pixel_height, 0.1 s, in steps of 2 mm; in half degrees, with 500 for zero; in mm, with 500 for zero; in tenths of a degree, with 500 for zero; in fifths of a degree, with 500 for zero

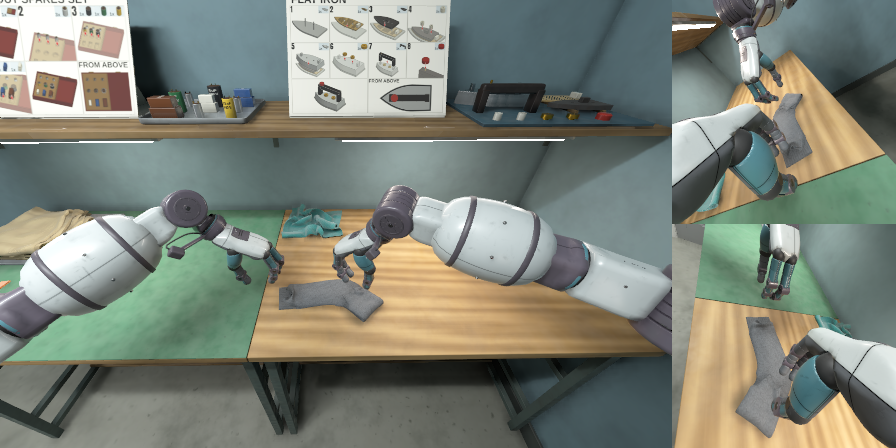R 54 526 452, 15 98 -10, -78 18 60, 41, tips 21 28 153, 30 89 154, 6 89 154. L -207 523 456, 3 100 1, -99 3 -15, 44, tips 21 -26 153, 30 -91 155, 6 -90 155. Base. Head 0 37. Camera 1403, 0 60 80, 100 0 0

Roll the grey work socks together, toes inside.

R361283436510505513501t500499500i500501500m500501500 L258276439500500500501t500500500i500500500m500500500 B500500500
